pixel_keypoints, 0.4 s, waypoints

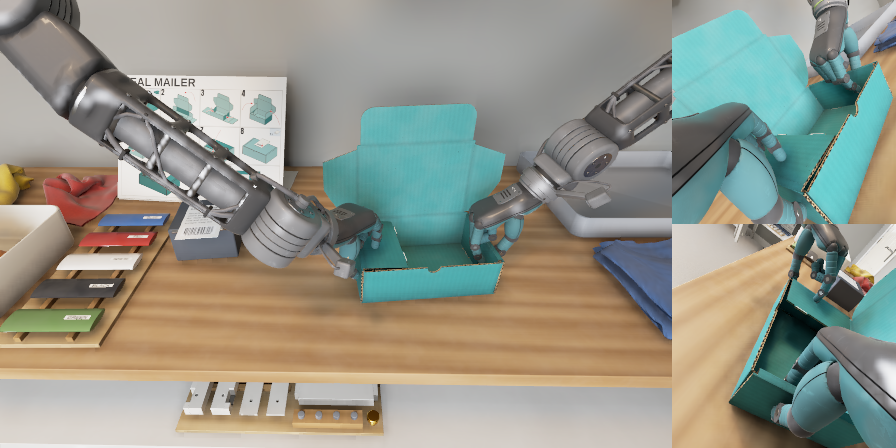R 265 59 673, 1 84 55, -100 -1 3, 0, tips 14 36 123, 17 54 123, 7 46 60, -10 43 56. L 48 55 634, 22 62 75, -55 72 -43, 32, tips 15 -14 124, 16 -79 125, 6 -44 74, -10 -41 66. Base. Camera 471, -1 -83 -55

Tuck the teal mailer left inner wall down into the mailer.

R663469510653556509642555509t505532484i505474486m500500504r500500500 L526465550519566507532541520t500499500i501503500m500500500r500500500
